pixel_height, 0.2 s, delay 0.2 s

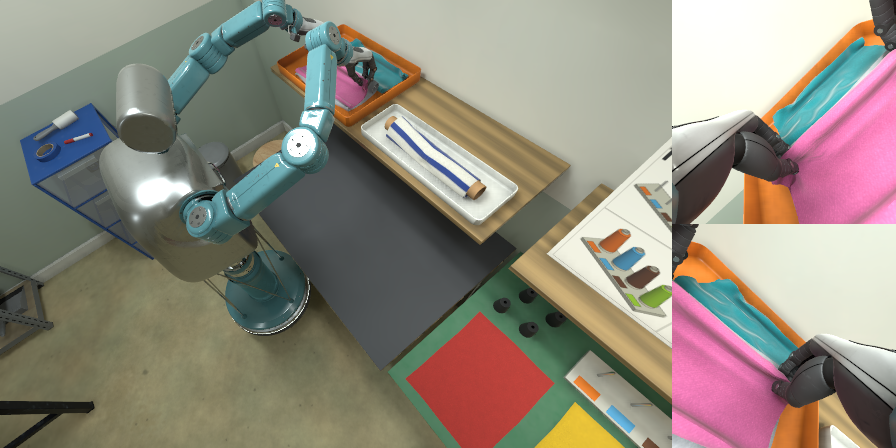R -3 627 859, 6 100 5, 80 -8 59, 0, tips 17 43 122, 21 57 125, 4 57 125. L -132 631 1033, 6 100 5, -80 8 -59, 0, tips 15 -37 126, 21 -51 126, 6 -52 125. Base. Camera 1073, -11 86 50, 99 13 0

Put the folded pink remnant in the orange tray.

R363080444497500503500t502521490i499481492m500491496 L323054437497500503500t504463482i497523489m499509495
